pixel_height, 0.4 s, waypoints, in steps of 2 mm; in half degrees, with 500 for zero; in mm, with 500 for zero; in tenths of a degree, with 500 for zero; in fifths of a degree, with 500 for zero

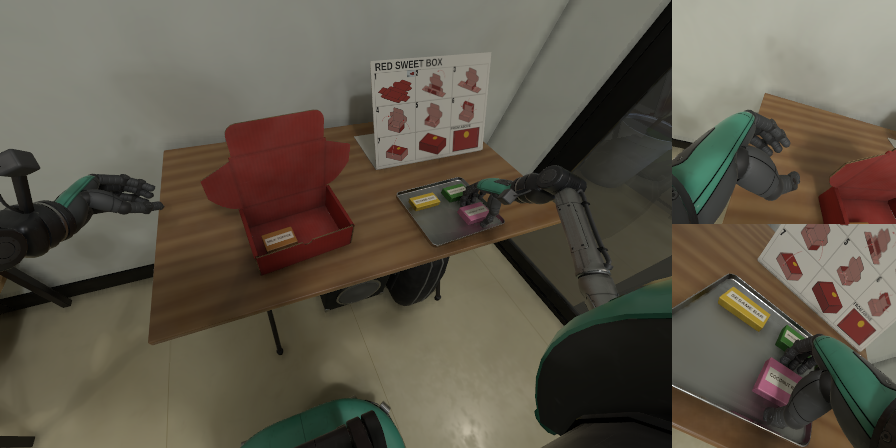R 410 522 486, 0 100 1, -35 -1 94, 62, tips 15 7 125, 21 85 126, 4 84 126, -12 85 122, -27 81 109. L -325 372 351, 62 59 51, 65 -2 -76, 36, tips 15 -21 124, 21 -72 125, 4 -72 125, -12 -73 122, -28 -75 109. Base. Head -20 41. Camera 1245, 5 77 63, 100 -6 0

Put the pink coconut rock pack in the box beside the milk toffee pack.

R473211362499501500487t500506500i500493500m500492500r500492500l500493500 L149197436500501500499t500499500i500500500m500500500l501500500 B500500500
